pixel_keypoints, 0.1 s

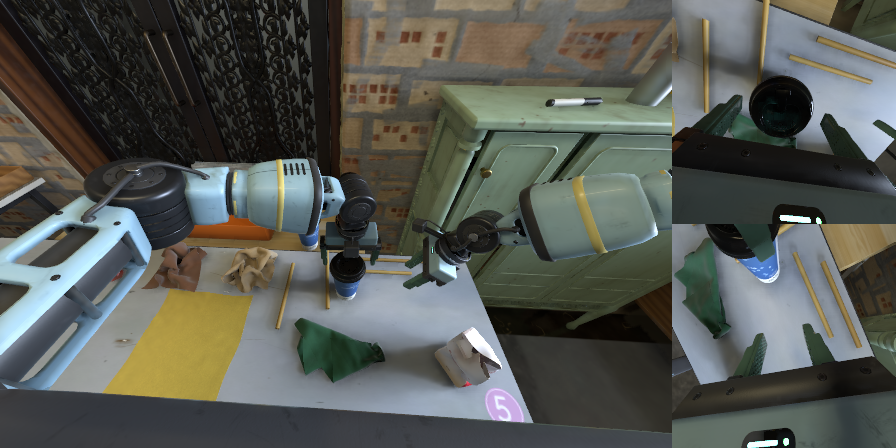R 188 127 569, -41 55 73, 27 -69 67, 52. L 33 91 573, 0 66 75, 100 1 -1, 110. Base. Head 3 45. Camera 629, 0 -71 -71

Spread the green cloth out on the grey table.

R608541500572589505573558495 L510499466532548469485545471 B500500500
